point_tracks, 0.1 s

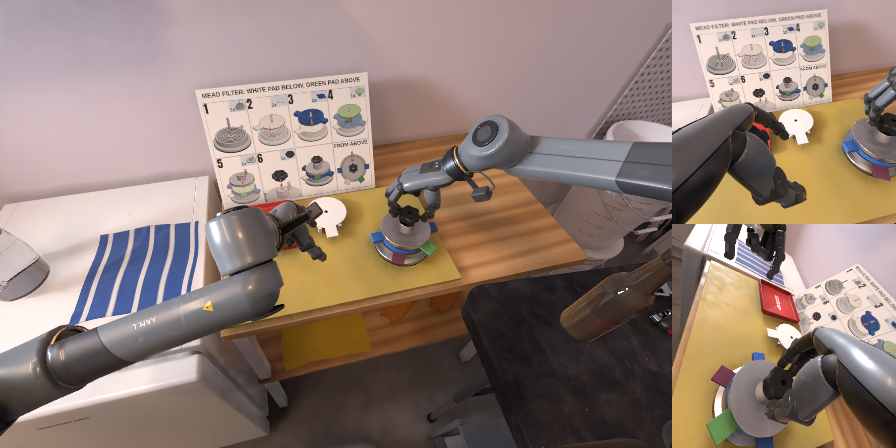R 160 -25 676, 0 65 76, -94 -26 22, 45, tips 17 16 124, 26 77 125, 6 77 124, -13 40 67. L -43 29 593, 50 46 73, 35 67 -66, 42, tips 17 -6 124, 27 -86 125, 6 -44 75, -13 -40 66. Base. Head -5 50. Camera 627, 0 -64 -77
0: (421.0, 167.8, 0.585)
1: (424.3, 215.4, 0.669)
2: (394.5, 207.7, 0.683)
3: (0.017, 0.016, 0.124)
4: (0.026, 0.077, 0.125)
5: (0.006, 0.077, 0.124)
6: (-0.013, 0.040, 0.067)
10: (270.9, 206.0, 0.505)
11: (317.1, 250.0, 0.573)
12: (307.2, 227.0, 0.614)
13: (0.017, -0.006, 0.124)
14: (0.027, -0.086, 0.125)
15: (0.006, -0.044, 0.075)
16: (-0.013, -0.040, 0.066)
base: (0.000, 0.000, 0.000)
head: (-0.088, 0.873)

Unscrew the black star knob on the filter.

0: (420.6, 167.9, 0.587)
1: (419.9, 211.5, 0.678)
2: (398.3, 211.4, 0.678)
3: (0.017, 0.022, 0.123)
4: (0.026, 0.074, 0.124)
5: (0.006, 0.075, 0.123)
6: (-0.013, 0.040, 0.066)
10: (271.0, 206.0, 0.506)
11: (317.1, 249.8, 0.573)
12: (307.2, 226.9, 0.614)
14: (0.027, -0.086, 0.124)
head: (-0.087, 0.871)
